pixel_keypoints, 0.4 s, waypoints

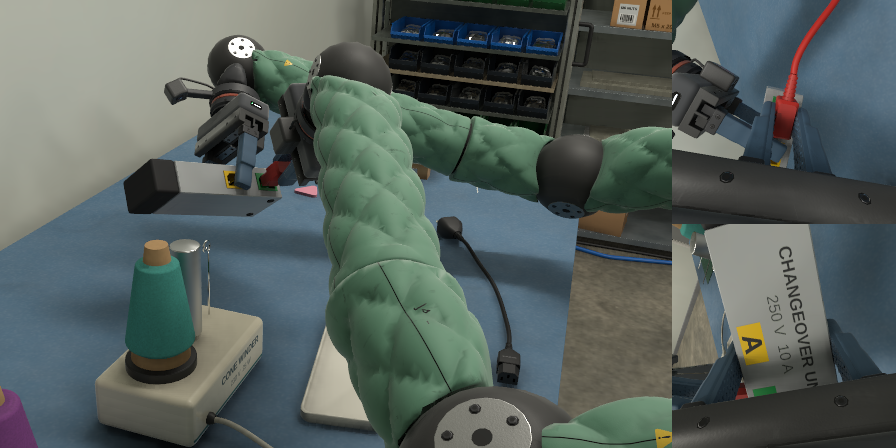R -144 -43 1035, -2 87 -49, -64 36 67, 71. L -64 -70 1012, -38 36 85, 25 93 -29, 18. Camera 529, 5 -91 -40

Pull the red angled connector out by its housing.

R397339500407431503373466497 L482346491453424497450402492
